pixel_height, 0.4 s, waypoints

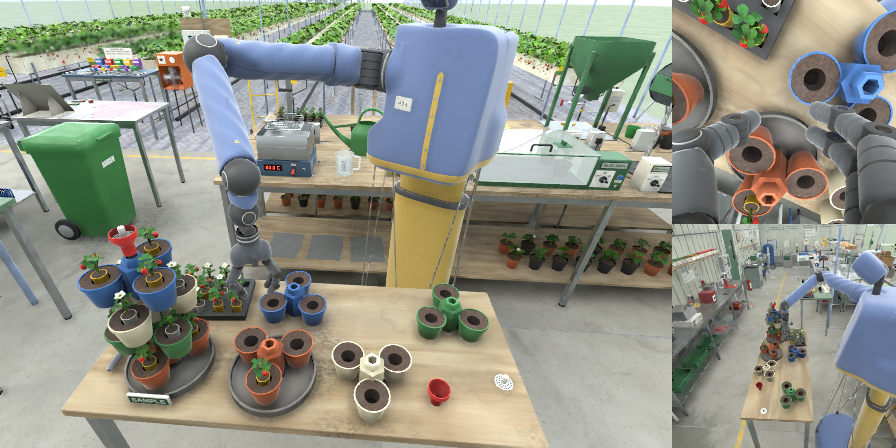R -228 722 764, 0 100 0, 90 0 44, 52, tips 0 -38 177, 15 36 178, -15 37 179. Base. Camera 895, 0 54 84, 100 -1 0

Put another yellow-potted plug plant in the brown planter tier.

R230282141500477500499t500500500i500500500m500500500 B500500500
